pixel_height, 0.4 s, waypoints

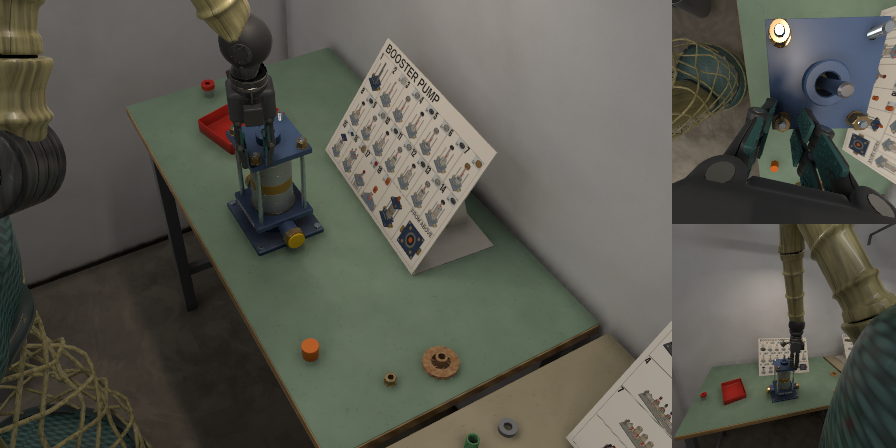R -145 871 1040, 0 100 0, 98 0 18, 30. Base. Camera 1112, 0 71 70, 100 0 0

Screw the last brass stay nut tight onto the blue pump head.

R250105343 B500500500
